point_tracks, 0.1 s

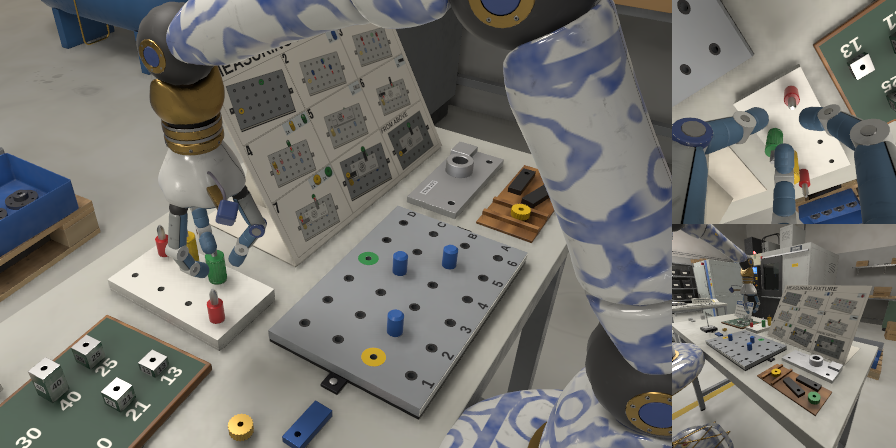R -140 36 742, 2 81 59, -100 -2 7, 30, tips 0 -23 146, 20 11 146, -20 12 146. Base. Camera 593, -1 -80 -60
0: (198.7, 164.7, 0.671)
1: (235.5, 254.3, 0.740)
2: (192.8, 253.3, 0.744)
3: (0.000, -0.023, 0.146)
4: (0.020, 0.011, 0.146)
5: (-0.020, 0.012, 0.146)
base: (0.000, 0.000, 0.000)

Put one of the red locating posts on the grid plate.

0: (191.6, 171.3, 0.676)
1: (227.8, 259.7, 0.746)
2: (185.1, 258.2, 0.749)
4: (0.020, 0.012, 0.146)
5: (-0.020, 0.011, 0.146)
